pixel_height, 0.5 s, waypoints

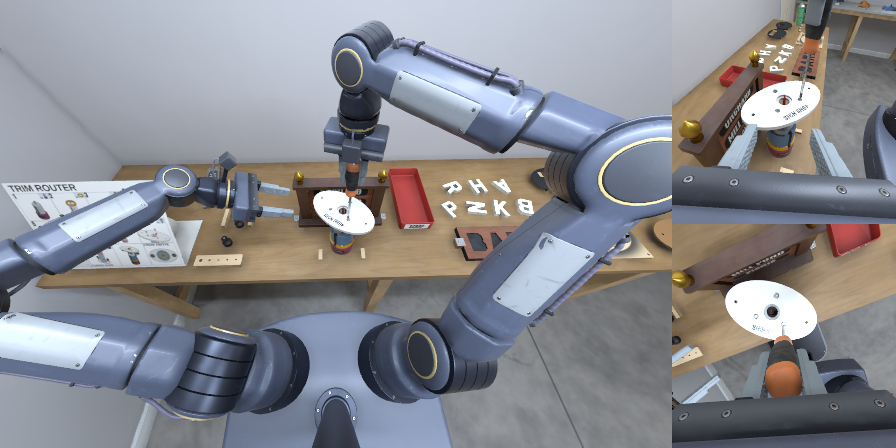R 36 353 357, 0 100 0, 96 1 -26, 29. L -125 438 357, 86 47 21, 23 1 -97, 60. Base. Head -3 56. Camera 727, 0 83 55, 100 0 0

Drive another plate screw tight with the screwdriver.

R351179367500446500471 L285201290 B500500500
